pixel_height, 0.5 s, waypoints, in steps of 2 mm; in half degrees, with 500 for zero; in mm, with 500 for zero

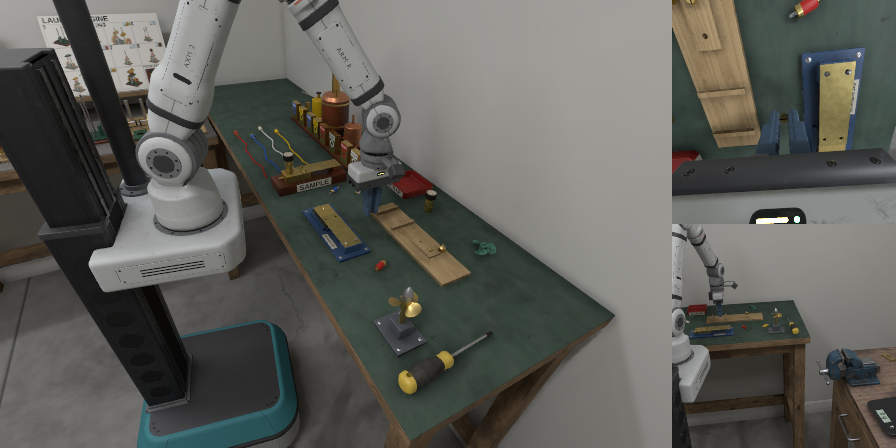R 94 470 673, 0 100 0, -89 0 -45, 10. Camera 1426, 2 61 79, 100 -3 0

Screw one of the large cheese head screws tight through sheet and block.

R337203474500399500490
